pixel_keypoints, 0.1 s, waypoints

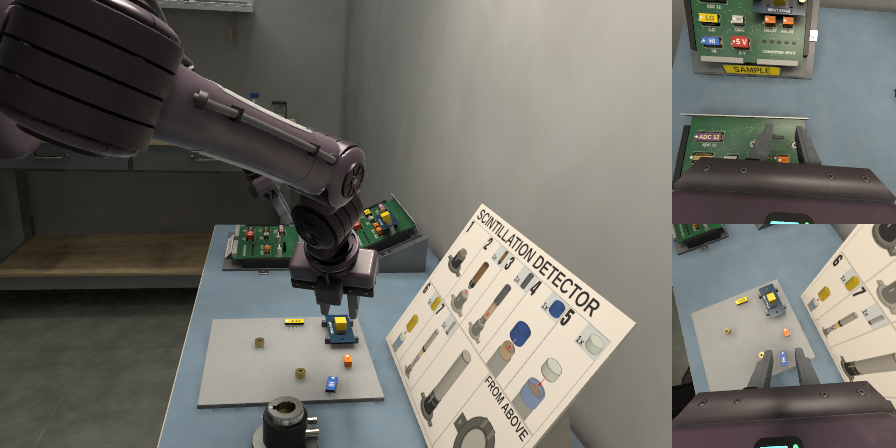R 5 122 800, 7 65 76, 98 10 -18, 31. L -116 -17 1306, 46 83 32, 8 32 -94, 31. Base. Camera 1321, 4 -95 -32

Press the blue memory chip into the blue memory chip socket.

R492619529481678526514685528 L427430478452501477452491478 B500500500
